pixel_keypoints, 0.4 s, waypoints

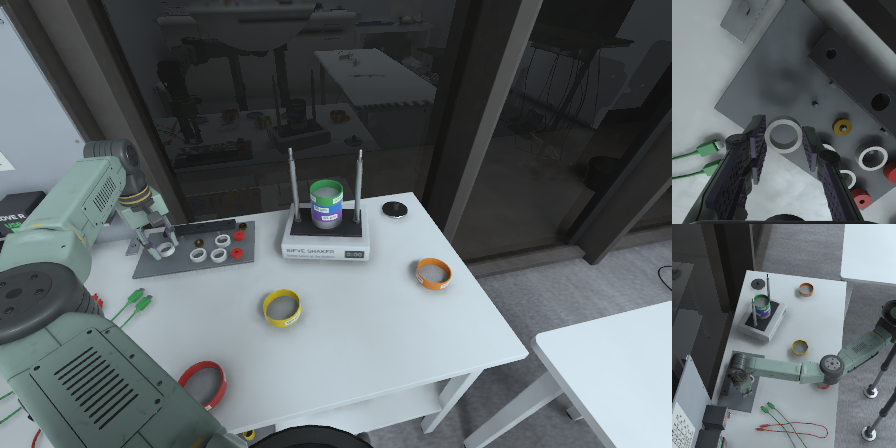R -438 52 735, 0 74 67, 65 -51 57, 38. Base. Head -12 42. Camera 1354, 0 -74 -67

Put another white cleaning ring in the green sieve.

R350433409358506422376490417 B500500500
